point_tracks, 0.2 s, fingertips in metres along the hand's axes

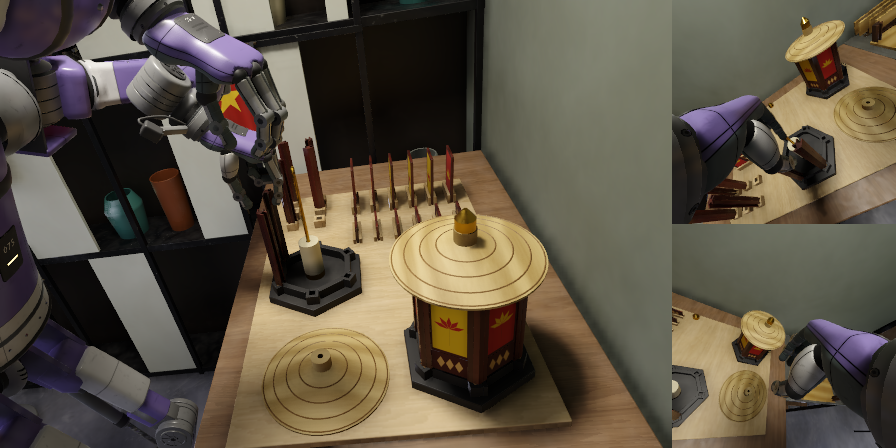R -98 -95 523, 14 83 54, 93 7 -36, 34, tips 15 22 124, 21 72 125, 4 71 125, -12 72 122. L -121 -39 756, 16 83 53, -99 13 9, 18, tips 15 -24 124, 15 -70 126, 6 -43 74, -10 -40 66. Base. Camera 564, -15 -83 -54
0: (217.7, 23.7, 0.459)
1: (226.7, 137.4, 0.533)
2: (268.7, 137.8, 0.514)
3 thumb: (0.015, 0.022, 0.124)
4 index: (0.021, 0.072, 0.125)
5 middle: (0.004, 0.071, 0.125)
6 ring: (-0.012, 0.072, 0.122)
10: (240.5, 128.6, 0.693)
11: (248.7, 200.1, 0.758)
12: (271.5, 197.0, 0.755)
13 thumb: (0.015, -0.024, 0.124)
14 index: (0.015, -0.070, 0.126)
15 middle: (0.006, -0.043, 0.074)
16 ring: (-0.010, -0.040, 0.066)
base: (0.000, 0.000, 0.000)

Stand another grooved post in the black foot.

0: (217.4, 23.5, 0.459)
1: (226.4, 137.1, 0.534)
2: (268.6, 137.5, 0.514)
5 middle: (0.004, 0.072, 0.125)
10: (235.8, 109.6, 0.717)
11: (244.4, 180.0, 0.783)
12: (265.9, 178.2, 0.776)
13 thumb: (0.014, -0.024, 0.124)
